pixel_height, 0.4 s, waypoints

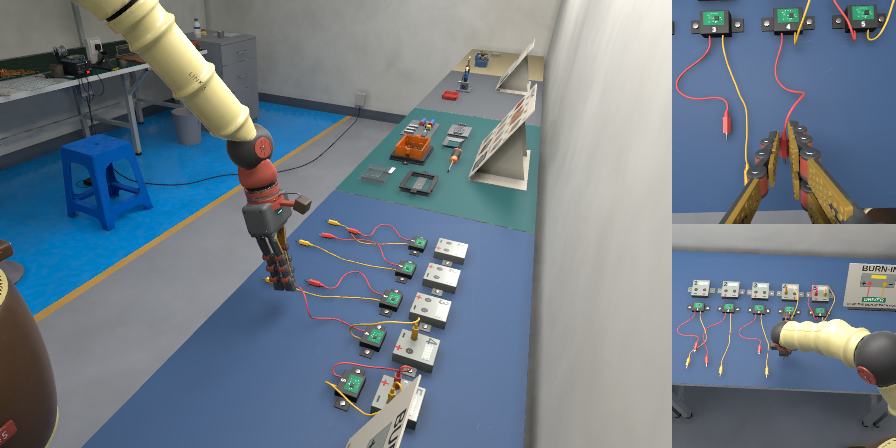R -75 560 740, 23 97 -9, -37 0 -93, 11. Base. Camera 639, 2 50 87, 100 -5 0

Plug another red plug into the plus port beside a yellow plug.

R326281109480500451489 B500500500
